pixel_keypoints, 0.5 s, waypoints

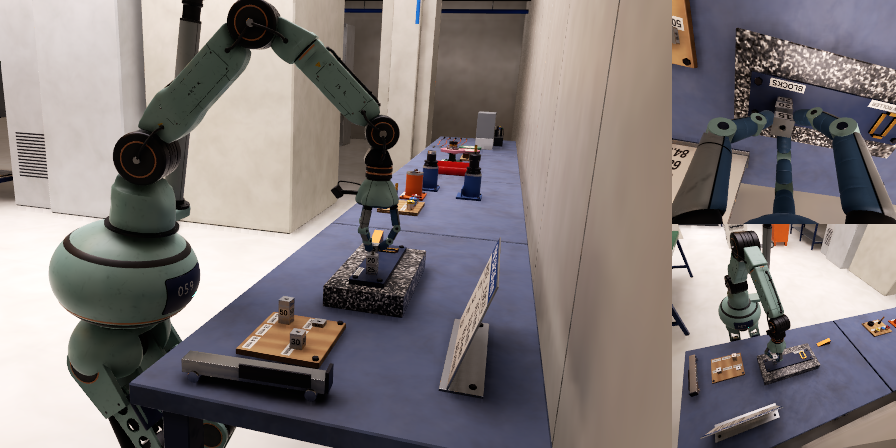R 86 44 1298, -5 97 24, 55 -17 82, 24, tips 0 -21 146, 19 10 146, -16 9 146. Base. Camera 1298, 4 -97 -25

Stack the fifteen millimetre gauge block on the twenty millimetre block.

R540457502533537504540532500t500496501i501501501m496502501
